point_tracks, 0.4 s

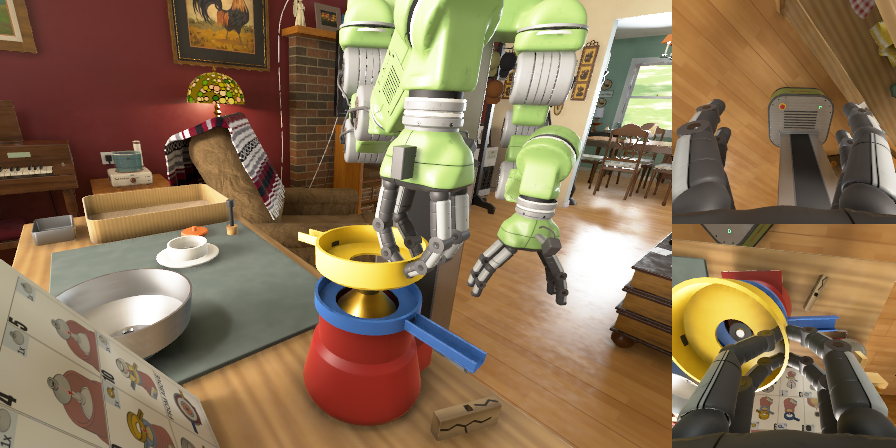R 92 43 397, -4 94 34, 69 27 -67, 0, tips 18 -4 145, 18 7 145, -18 7 145, -18 -5 146. L 339 124 641, -4 94 34, -99 -8 11, 126, tips 18 74 147, 18 -74 147, -18 -74 147, -18 74 147. Base. Camera 395, 4 -94 -34
0: (426.7, 156.2, 0.355)
1: (406.3, 256.4, 0.403)
2: (420.7, 262.3, 0.390)
3: (0.018, -0.004, 0.145)
4: (0.018, 0.007, 0.145)
5: (-0.018, 0.007, 0.145)
6: (-0.018, -0.005, 0.146)
10: (528.7, 229.1, 0.600)
11: (474.0, 284.5, 0.649)
12: (555.1, 292.2, 0.633)
13: (0.018, 0.074, 0.147)
14: (0.018, -0.074, 0.147)
15: (-0.018, -0.074, 0.147)
16: (-0.018, 0.074, 0.147)
base: (0.000, 0.000, 0.000)

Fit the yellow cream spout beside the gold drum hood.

0: (426.4, 160.6, 0.356)
1: (405.1, 259.4, 0.405)
2: (419.4, 265.6, 0.392)
3: (0.018, 0.028, 0.121)
4: (0.018, -0.037, 0.108)
5: (-0.019, -0.037, 0.108)
6: (-0.018, 0.040, 0.105)
10: (528.6, 229.1, 0.600)
11: (474.0, 284.5, 0.649)
12: (555.1, 292.1, 0.633)
